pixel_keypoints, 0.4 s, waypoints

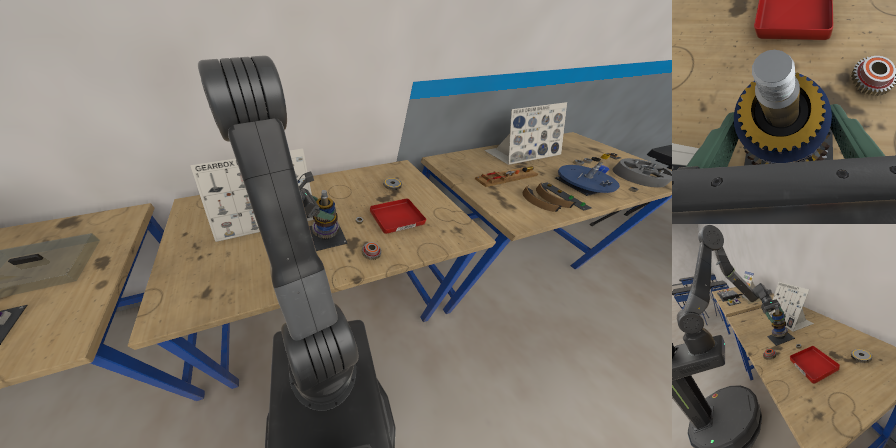R -42 -53 831, 67 25 70, 43 63 -64, 82. Camera 688, 0 -71 -70

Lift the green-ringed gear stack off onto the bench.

R462456486483462483493484491
